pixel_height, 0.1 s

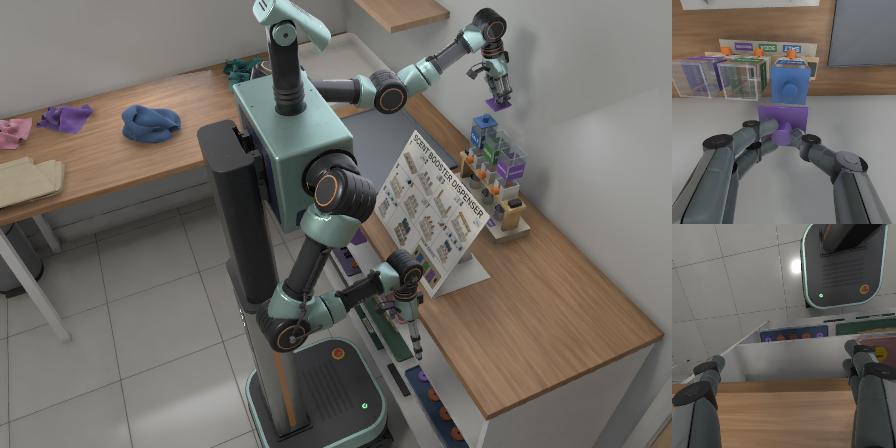R 114 1274 860, 5 99 -10, -31 11 94, 126, tips 0 -75 146, 12 74 147, -12 74 147. L 421 947 1446, 25 97 3, -31 4 95, 11, tips 0 14 145, 12 -14 146, -12 -13 147. Base. Camera 1315, -4 71 71, 100 6 0

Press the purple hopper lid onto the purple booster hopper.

R406333040501500500500i500500500m500500500 L498096369501500500489t500484493i500513495m500513495 B490449500
